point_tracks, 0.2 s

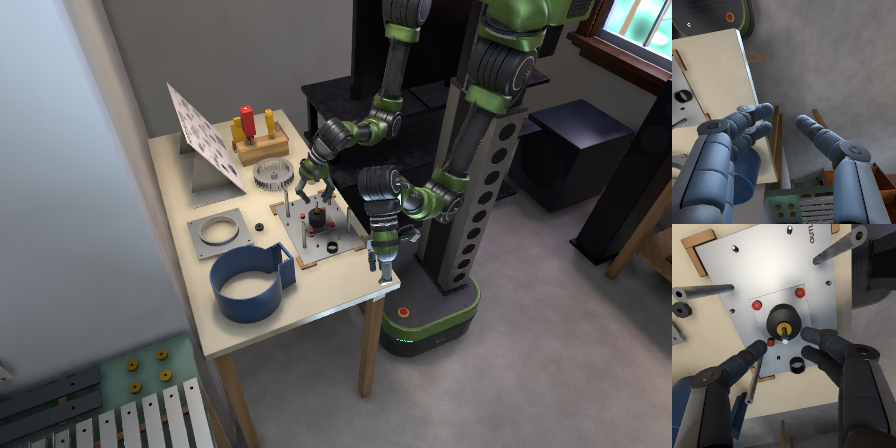R -64 -83 1405, 2 71 71, 97 -19 16, 37, tips 0 -27 145, 12 26 146, -12 26 146. L 106 118 1063, -1 70 71, 18 70 -69, 25, tips 0 22 146, 12 -20 147, -12 -20 147. Base. Camera 1867, 1 -70 -71
0: (312.9, 166.9, 1.320)
1: (306.2, 198.6, 1.401)
2: (323.6, 195.4, 1.410)
3: (0.000, -0.027, 0.145)
4: (0.012, 0.026, 0.146)
5: (-0.012, 0.026, 0.146)
10: (383.3, 238.2, 0.978)
11: (381.4, 279.4, 1.048)
12: (376.7, 264.9, 1.079)
13: (0.000, 0.022, 0.146)
14: (0.012, -0.020, 0.147)
15: (-0.012, -0.020, 0.147)
base: (0.000, 0.000, 0.000)

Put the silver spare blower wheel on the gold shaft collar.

0: (308.5, 159.7, 1.328)
1: (301.8, 191.3, 1.409)
2: (319.2, 188.6, 1.417)
10: (383.4, 238.1, 0.978)
11: (381.5, 279.4, 1.048)
12: (376.8, 264.9, 1.079)
15: (-0.012, -0.021, 0.147)
